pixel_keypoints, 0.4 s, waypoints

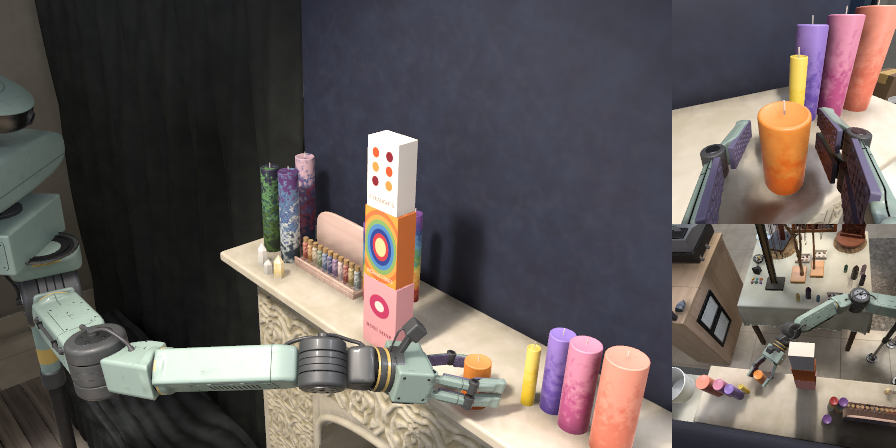R 218 228 1053, 96 12 24, 17 41 -90, 64. Camera 1734, 0 -91 -42

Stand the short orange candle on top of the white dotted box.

R569718500637711488650742513
